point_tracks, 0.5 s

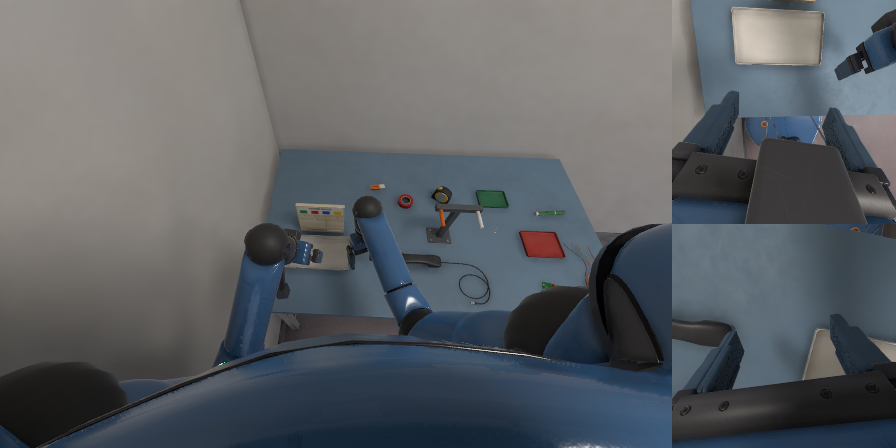R 101 116 863, 8 69 72, -95 28 -16, 94. L -93 77 685, 12 19 97, 98 16 -15, 94. Base. Camera 934, 0 -49 -87
0: (366.2, 234.3, 0.776)
1: (382.1, 253.4, 0.872)
2: (349.6, 263.9, 0.854)
10: (284.6, 248.5, 0.568)
11: (320.2, 256.9, 0.676)
12: (278.2, 249.1, 0.694)
base: (0.000, 0.000, 0.000)

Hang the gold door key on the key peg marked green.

0: (366.2, 234.3, 0.776)
1: (382.1, 253.3, 0.872)
2: (349.6, 263.8, 0.854)
10: (284.6, 248.4, 0.568)
11: (320.2, 256.8, 0.676)
12: (278.2, 249.0, 0.694)
base: (-0.002, -0.010, 0.069)
